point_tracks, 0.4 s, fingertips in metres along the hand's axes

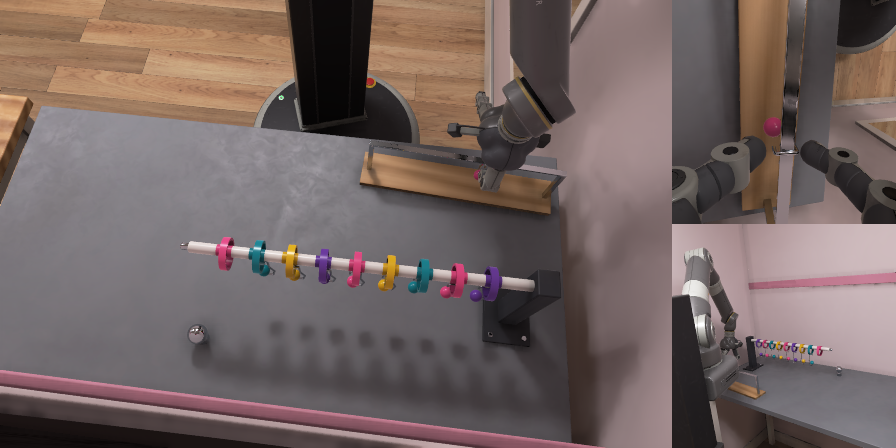R 296 -124 979, 4 18 98, 17 -97 17, 28, tips 0 -27 176, 30 125 157, 0 24 178, -30 124 157. Base. Camera 1784, 0 -38 -92
0: (504.6, 138.0, 0.861)
1: (485.0, 171.3, 0.974)
2: (487.9, 148.0, 0.983)
3 thumb: (0.000, -0.027, 0.176)
4 index: (0.030, 0.125, 0.157)
5 middle: (0.000, 0.024, 0.178)
6 ring: (-0.030, 0.124, 0.157)
base: (0.000, 0.000, 0.000)

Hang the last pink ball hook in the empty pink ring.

0: (504.6, 138.0, 0.861)
1: (485.4, 168.2, 0.975)
2: (487.6, 151.0, 0.982)
3 thumb: (0.000, -0.020, 0.176)
4 index: (0.030, 0.124, 0.157)
5 middle: (0.000, 0.020, 0.178)
6 ring: (-0.030, 0.124, 0.158)
